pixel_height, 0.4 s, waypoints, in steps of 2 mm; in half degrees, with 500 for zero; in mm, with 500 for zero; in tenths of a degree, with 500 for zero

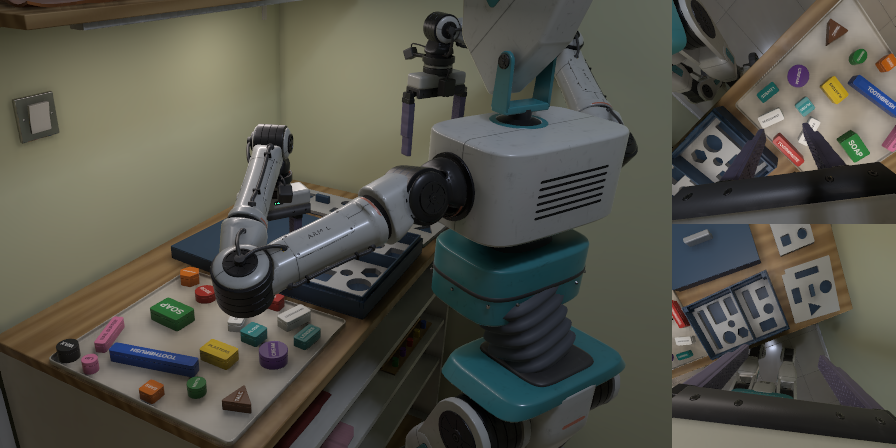R 226 429 1347, 0 100 0, 85 0 52, 128. L -104 588 1040, 1 100 2, -89 1 -46, 68. Base. Camera 1523, 1 42 91, 100 -2 0

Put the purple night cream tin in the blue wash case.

R430144547500500500500 L272333431498506500500 B500500500
